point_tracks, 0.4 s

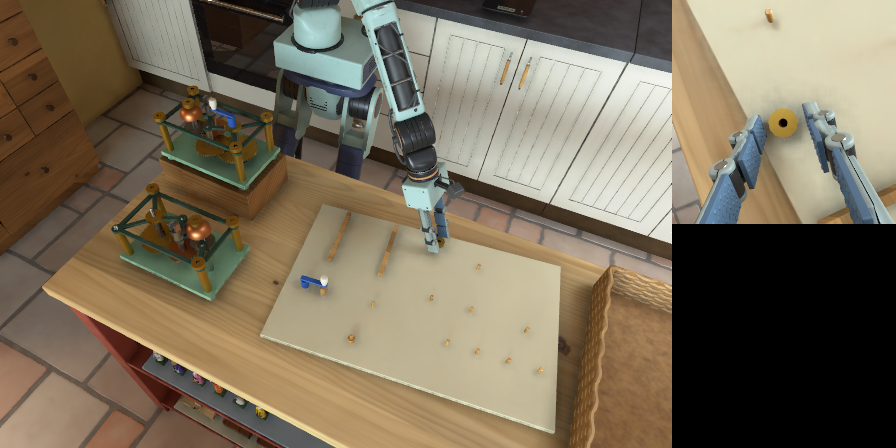R 236 30 1069, 29 74 60, -54 65 -54, 41. Base. Camera 1703, 1 -63 -77
0: (427.8, 195.7, 0.997)
1: (442.2, 227.3, 1.085)
2: (431.2, 244.7, 1.053)
base: (0.000, 0.000, 0.000)

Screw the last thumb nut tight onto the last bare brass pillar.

0: (427.8, 195.4, 0.997)
1: (438.6, 232.6, 1.074)
2: (434.8, 238.6, 1.063)
